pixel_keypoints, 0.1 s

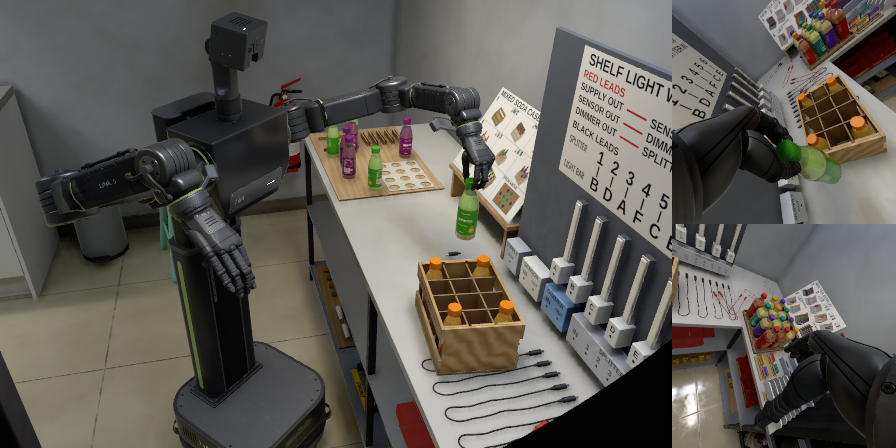R -176 81 932, 1 85 53, 80 31 -52, 81, tips 13 -10 103, 18 89 104, 3 90 105, -11 90 102, -24 88 86. L 339 -102 1431, 1 85 53, -39 -48 78, 23, tips 13 -20 105, 20 -56 106, 5 -55 106, -8 -36 47, -18 -35 43. Base. Camera 1806, -1 -85 -52

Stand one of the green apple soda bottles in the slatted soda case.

R382476501370556501413588501 L639369500630432496637440504t500486497i499507498m500508497r500500500l501501501 B517468444
